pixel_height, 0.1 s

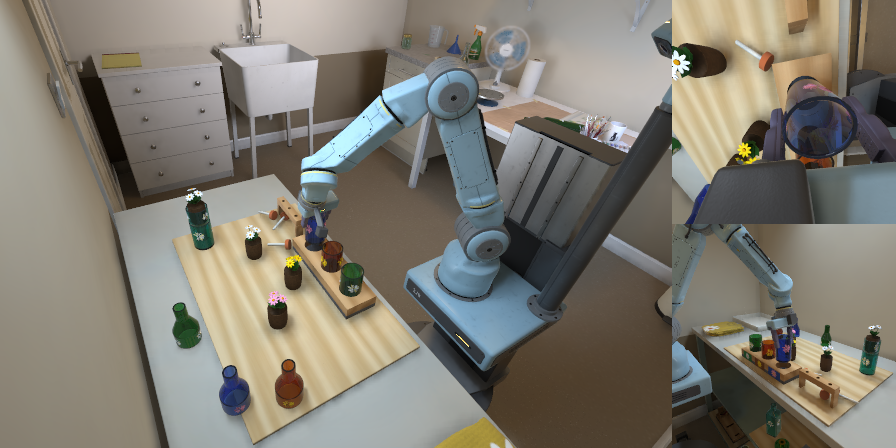R -45 620 780, -17 95 25, 83 1 55, 57. Base. Camera 762, 4 62 78, 100 -6 0

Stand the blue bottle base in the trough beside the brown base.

R305224134500500500494 B500500500
